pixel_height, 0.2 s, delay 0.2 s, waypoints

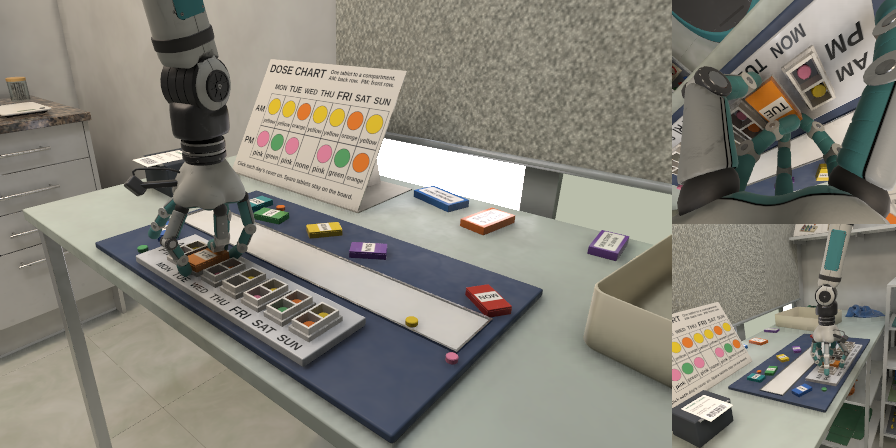R -184 341 677, 0 100 2, 66 -1 75, 50, tips 0 -53 146, 111 -36 130, 13 19 146, -13 19 146, 10 4 129. Base. Camera 383, 0 40 92, 100 1 0

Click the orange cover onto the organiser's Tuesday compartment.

R215250047500500500486t500513500i501500499m500499501r501500502l491496509 B500500500
